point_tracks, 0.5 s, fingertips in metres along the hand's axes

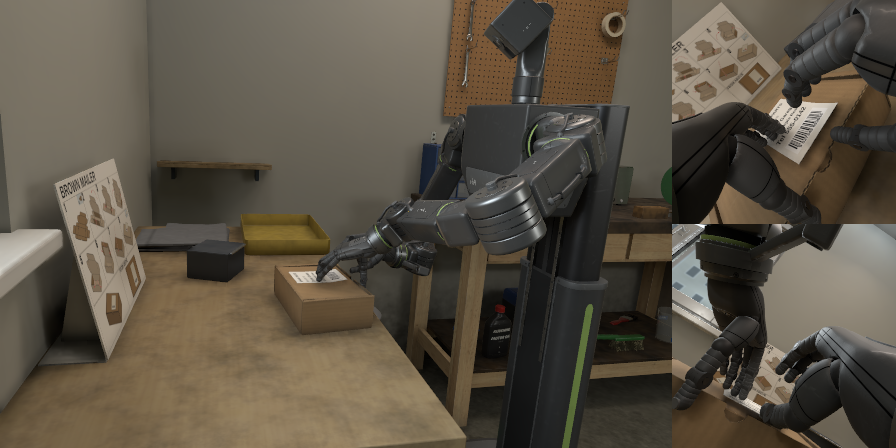R 31 82 1119, -83 46 -33, -38 -88 -27, 32, tips 13 15 104, 17 60 105, 3 60 105, -10 60 102, -23 62 92. L 14 123 1075, -23 92 31, 96 27 -9, 81, tips 13 8 104, 18 -86 105, 5 -88 105, -11 -87 102, -23 -85 87. Base. Camera 1221, 5 -98 -21
0: (390.4, 234.4, 1.159)
1: (353.0, 268.8, 1.127)
2: (344.4, 248.9, 1.112)
3 thumb: (0.013, 0.015, 0.104)
4 index: (0.017, 0.060, 0.105)
5 middle: (0.003, 0.060, 0.105)
6 ring: (-0.010, 0.060, 0.102)
7 little: (-0.023, 0.062, 0.092)
10: (354.7, 228.9, 1.038)
11: (363.6, 285.8, 1.071)
12: (319.4, 272.9, 1.080)
13 thumb: (0.013, 0.008, 0.104)
14 index: (0.018, -0.086, 0.105)
15 middle: (0.005, -0.088, 0.105)
16 ring: (-0.011, -0.087, 0.102)
17 little: (-0.023, -0.085, 0.087)
base: (0.000, 0.000, 0.000)

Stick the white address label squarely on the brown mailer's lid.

0: (375.2, 209.8, 1.218)
1: (343.7, 247.7, 1.201)
2: (334.1, 232.2, 1.177)
3 thumb: (0.013, 0.018, 0.104)
4 index: (0.018, 0.061, 0.105)
5 middle: (0.003, 0.062, 0.105)
6 ring: (-0.010, 0.062, 0.102)
10: (353.9, 225.7, 1.038)
11: (364.9, 282.3, 1.071)
12: (320.5, 271.1, 1.080)
14 index: (0.018, -0.086, 0.104)
15 middle: (0.002, -0.082, 0.108)
17 little: (-0.023, -0.086, 0.087)
